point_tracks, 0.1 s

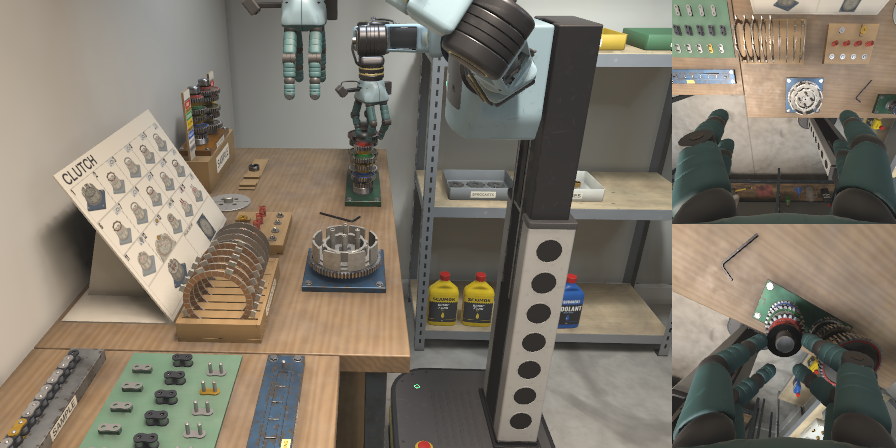R 85 -223 1419, 1 90 43, -43 -38 82, 33, tips 19 -24 131, 19 25 131, -19 17 129, -19 -17 129. L -46 -221 896, 1 91 42, 5 -42 91, 112, tips 19 66 131, 19 -66 131, -19 -66 131, -19 66 131. Base. Camera 561, 0 -91 -42
0: (370.2, 83.5, 1.368)
1: (374.8, 135.3, 1.397)
2: (364.5, 129.9, 1.441)
3: (0.019, -0.024, 0.131)
4: (0.019, 0.025, 0.131)
5: (-0.019, 0.017, 0.129)
6: (-0.019, -0.017, 0.129)
10: (303.0, -1.8, 0.846)
11: (309.1, 73.1, 0.956)
12: (301.1, 89.7, 0.836)
13: (0.019, 0.066, 0.131)
14: (0.019, -0.066, 0.131)
15: (-0.019, -0.066, 0.131)
16: (-0.019, 0.066, 0.131)
base: (0.000, 0.000, 0.000)

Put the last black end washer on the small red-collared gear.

0: (369.4, 86.3, 1.369)
1: (373.1, 137.1, 1.406)
2: (365.8, 133.1, 1.437)
3: (0.019, -0.017, 0.129)
4: (0.019, 0.013, 0.128)
5: (-0.019, 0.014, 0.128)
6: (-0.019, -0.014, 0.128)
10: (302.9, -1.7, 0.846)
11: (308.9, 73.2, 0.956)
12: (300.9, 89.8, 0.836)
